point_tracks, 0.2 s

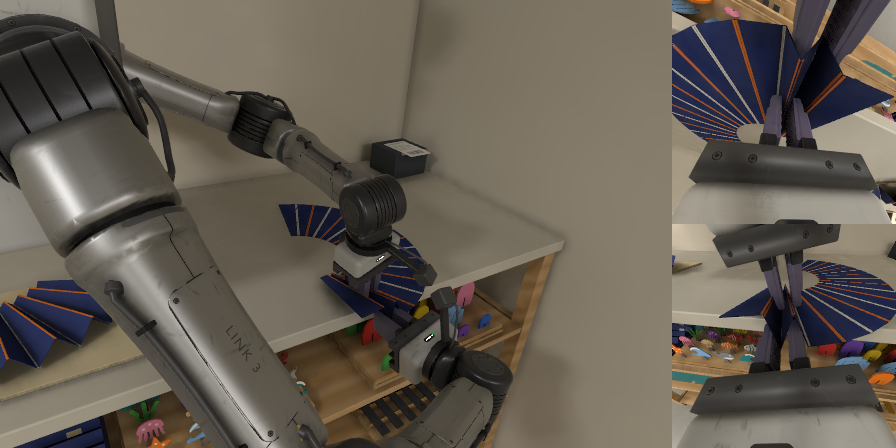R 80 153 747, -64 -38 66, 76 -41 50, 13. L 45 103 777, -4 75 66, -73 43 -53, 10. Base. Camera 1315, 7 -89 -46
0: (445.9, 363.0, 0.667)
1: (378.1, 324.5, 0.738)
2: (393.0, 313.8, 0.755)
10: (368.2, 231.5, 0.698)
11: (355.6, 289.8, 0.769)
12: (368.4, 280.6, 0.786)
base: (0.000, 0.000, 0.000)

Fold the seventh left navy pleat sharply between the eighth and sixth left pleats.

0: (443.2, 364.2, 0.664)
1: (377.5, 323.7, 0.738)
2: (389.4, 315.2, 0.751)
10: (366.3, 232.6, 0.696)
11: (355.8, 289.4, 0.770)
12: (366.7, 281.4, 0.783)
